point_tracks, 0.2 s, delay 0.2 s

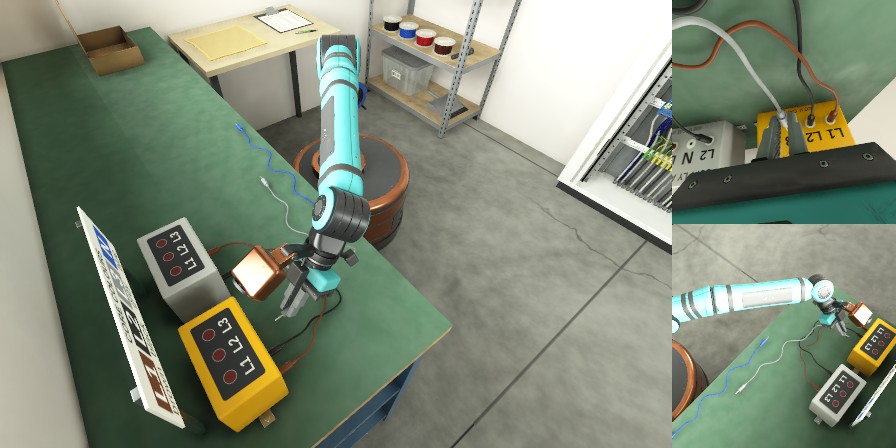R -92 166 675, -45 81 37, 65 58 -49, 11. Camera 695, -1 -64 -77
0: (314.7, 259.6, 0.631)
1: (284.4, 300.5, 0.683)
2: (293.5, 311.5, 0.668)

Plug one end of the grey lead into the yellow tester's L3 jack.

0: (302.2, 278.8, 0.625)
1: (273.2, 318.6, 0.677)
2: (278.3, 326.5, 0.667)
